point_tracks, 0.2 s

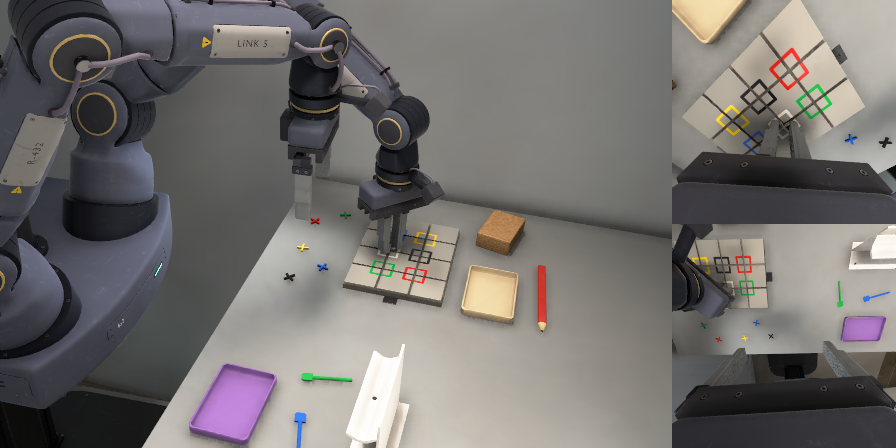R -32 -50 1063, -4 83 56, -20 54 -82, 110. L 91 32 1262, -4 83 55, -87 24 -43, 15. Camera 755, 3 -83 -56
0: (314.2, 110.3, 0.997)
1: (322.4, 165.8, 1.117)
2: (301.5, 211.7, 1.010)
10: (394.9, 180.5, 1.196)
11: (380.2, 244.6, 1.255)
12: (397.8, 239.3, 1.270)

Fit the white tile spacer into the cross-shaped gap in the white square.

0: (314.1, 110.3, 0.997)
1: (322.5, 165.8, 1.117)
2: (301.6, 211.8, 1.010)
10: (395.0, 182.0, 1.197)
11: (384.1, 244.9, 1.259)
12: (394.1, 241.9, 1.267)
